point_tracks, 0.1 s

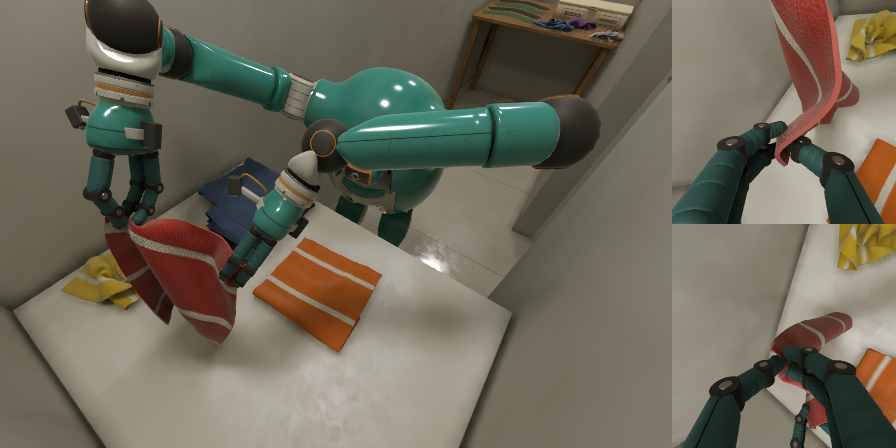R -290 -11 419, -21 93 30, 18 -26 95, 0, tips 0 -8 146, 12 7 146, -12 8 146. L -153 75 463, -60 77 19, -5 -27 96, 0, tips 0 5 146, 12 -5 147, -12 -3 147. Base. Camera 1490, 2 -65 -76
0: (124.4, 125.1, 0.383)
1: (117.2, 216.7, 0.409)
2: (129.4, 213.3, 0.428)
3: (0.000, -0.008, 0.146)
4: (0.012, 0.007, 0.146)
5: (-0.012, 0.008, 0.146)
10: (279.1, 210.8, 0.440)
11: (235.8, 269.9, 0.473)
12: (232.2, 275.6, 0.454)
13: (0.000, 0.005, 0.146)
14: (0.012, -0.005, 0.147)
15: (-0.012, -0.003, 0.147)
base: (0.000, 0.000, 0.000)

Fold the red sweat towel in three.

0: (139.4, 136.2, 0.391)
1: (130.3, 224.9, 0.418)
2: (142.1, 221.3, 0.437)
3: (0.000, 0.021, 0.127)
4: (0.012, -0.014, 0.135)
5: (-0.012, -0.013, 0.136)
10: (289.4, 215.1, 0.424)
11: (248.2, 276.8, 0.461)
12: (243.9, 282.8, 0.442)
13: (0.000, -0.024, 0.126)
14: (0.012, 0.019, 0.134)
15: (-0.012, 0.019, 0.134)
